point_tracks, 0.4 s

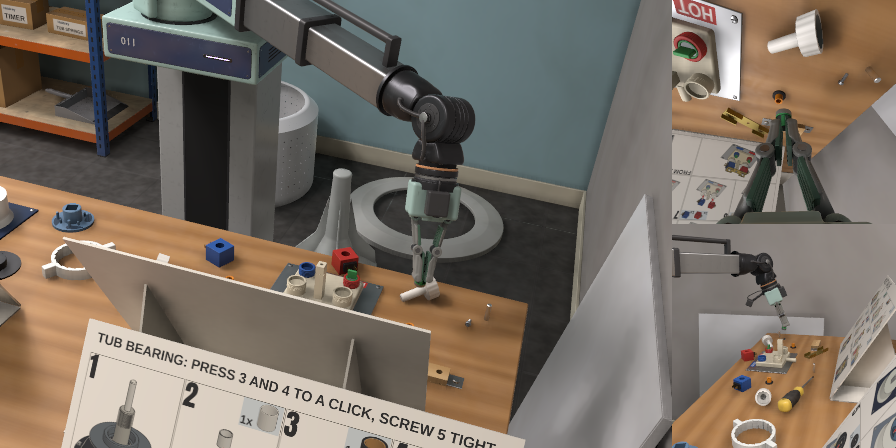R 131 71 1178, -11 98 16, 99 10 7, 3. Base. Camera 752, 8 -85 -51
0: (432.7, 191.6, 1.158)
1: (414.7, 269.6, 1.177)
2: (429.7, 271.0, 1.179)
base: (0.000, 0.000, 0.000)

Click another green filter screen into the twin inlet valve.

0: (341.2, 173.9, 1.183)
1: (351.6, 250.4, 1.209)
2: (360.9, 246.0, 1.221)
